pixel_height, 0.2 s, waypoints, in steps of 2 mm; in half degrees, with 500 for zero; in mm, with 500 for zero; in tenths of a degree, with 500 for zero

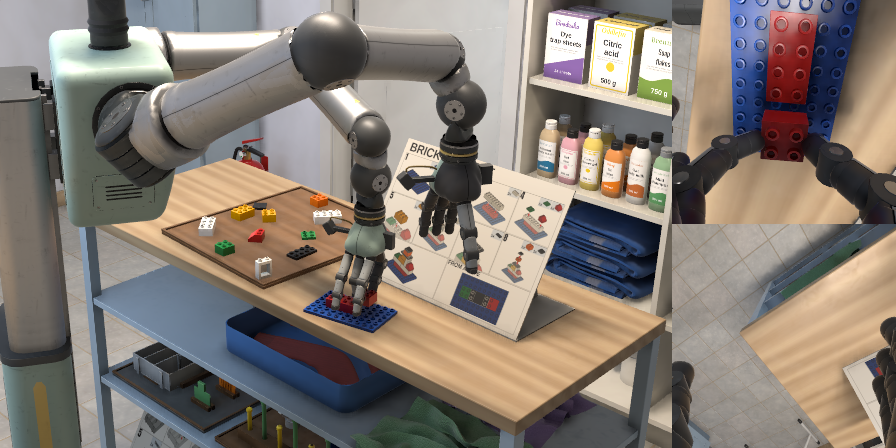R 192 692 1533, 0 100 0, -28 0 96, 126, tips 0 -75 145, 23 74 147, 0 74 147, -23 74 147. L 65 916 1808, -1 100 -1, 53 2 85, 25, tips 0 22 144, 23 -78 145, 0 -21 146, -23 -77 145. Base. Camera 1835, 0 39 92, 100 -1 0

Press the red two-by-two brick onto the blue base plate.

R452243571500500500500 L366293456500500500485t500475489i500500500m500539479r500500500 B500500499
